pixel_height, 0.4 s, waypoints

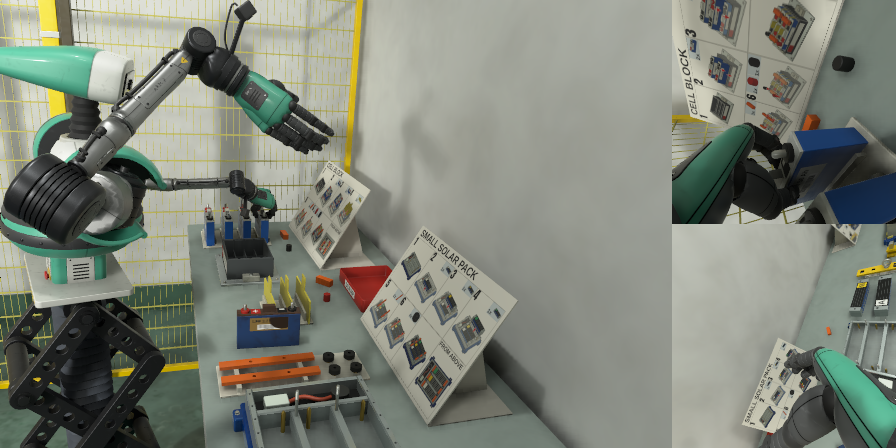R -40 131 970, 63 36 69, 56 41 -72, 96, tips 15 -12 123, 21 106 124, 4 106 125, -13 107 122, -28 104 102. L -226 611 1815, -19 75 64, -96 0 -28, 21, tips 15 -27 124, 24 -63 125, 6 -64 125, -10 -41 61, -21 -40 55. Base. Camera 700, 2 33 95, 100 -7 0

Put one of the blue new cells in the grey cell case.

R308115569 L262212098500500500485t503472489i498514495m499515493r500499496l500499496 B500500500
